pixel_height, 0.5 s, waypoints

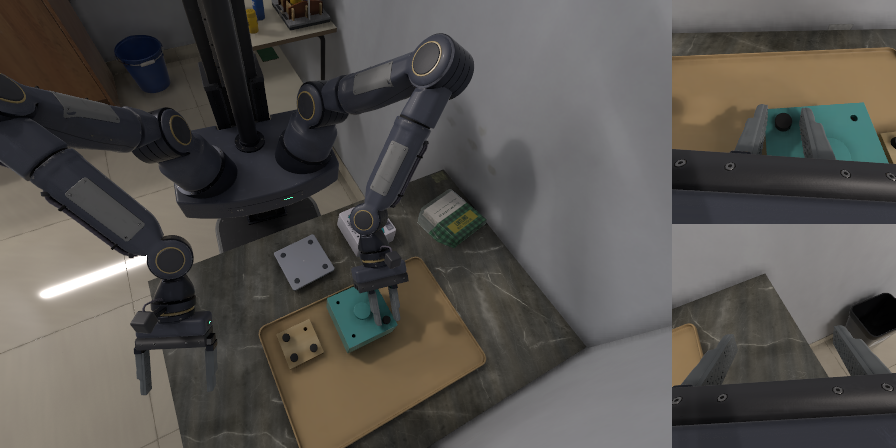R -242 649 54, 5 57 -82, -100 0 -6, 99. L 146 729 196, 21 57 -79, -97 0 -26, 32. Base. Camera 818, 4 86 51, 100 -5 0

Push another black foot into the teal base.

R178383169 L360315113499503500500 B500500500
